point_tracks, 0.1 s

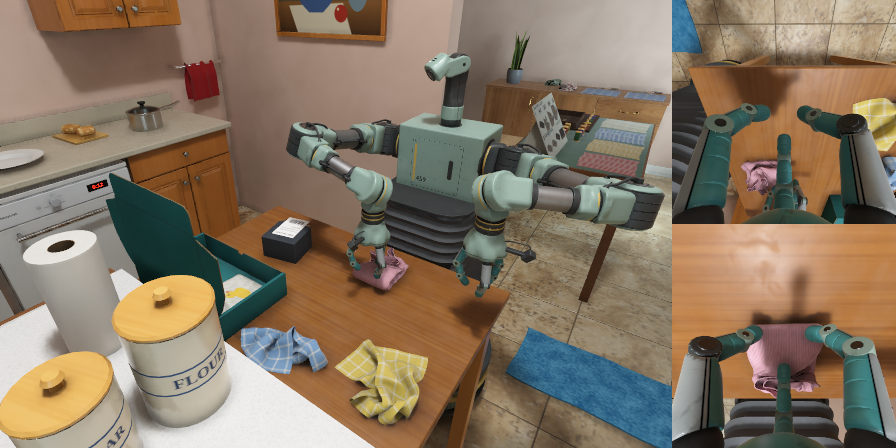R 97 119 1092, 2 87 50, -38 -45 81, 56, tips 0 -36 147, 31 18 147, -31 18 147. L 330 140 916, 2 87 50, -13 49 -86, 36, tips 0 26 146, 23 -13 147, -23 -13 147. Base. Camera 710, -1 -87 -50
0: (371.3, 228.5, 1.033)
1: (376.3, 273.2, 1.062)
2: (364.0, 258.5, 1.123)
3: (0.000, -0.036, 0.147)
4: (0.031, 0.018, 0.147)
5: (-0.031, 0.018, 0.147)
10: (485.1, 239.5, 0.856)
11: (478.5, 290.9, 0.892)
12: (474.3, 275.7, 0.940)
13: (0.000, 0.026, 0.146)
14: (0.023, -0.013, 0.147)
15: (-0.023, -0.013, 0.147)
base: (0.000, 0.000, 0.000)

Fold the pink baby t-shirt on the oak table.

0: (370.5, 234.8, 1.038)
1: (375.5, 279.2, 1.067)
2: (363.3, 264.2, 1.128)
4: (0.030, 0.018, 0.147)
10: (485.1, 239.4, 0.856)
11: (478.5, 290.8, 0.892)
12: (474.2, 275.5, 0.940)
14: (0.024, -0.014, 0.147)
base: (0.000, 0.000, 0.001)
